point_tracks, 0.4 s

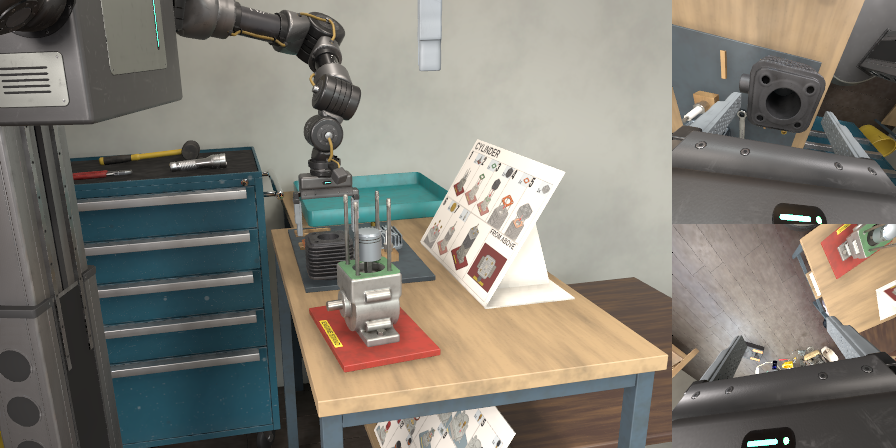R 99 -179 656, 4 96 29, 12 -29 95, 110. L -19 8 1346, 4 96 29, -99 8 -14, 110. Base. Camera 518, -4 -96 -29
0: (428.2, -67.1, 0.621)
1: (429.2, 57.6, 0.594)
2: (425.9, 53.9, 0.718)
10: (324.0, 173.1, 1.312)
11: (296.8, 229.1, 1.337)
12: (355.5, 224.3, 1.355)
base: (0.000, 0.000, 0.000)

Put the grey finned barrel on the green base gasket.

0: (428.3, -66.9, 0.621)
1: (429.3, 57.9, 0.594)
2: (426.1, 54.1, 0.717)
10: (324.5, 186.4, 1.319)
11: (297.8, 242.0, 1.345)
12: (356.1, 236.7, 1.363)
